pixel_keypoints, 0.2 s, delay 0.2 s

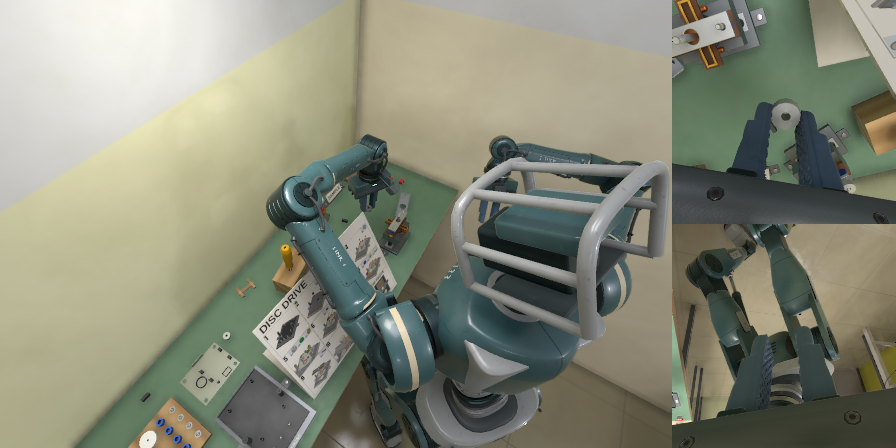R 452 -17 959, -2 92 39, 100 3 -4, 20. L 95 -55 961, 3 63 78, -89 37 -26, 20. Base. Camera 958, -1 -60 -80

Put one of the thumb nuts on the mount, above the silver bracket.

R657432500 L552433506547479506550473506 B500500500
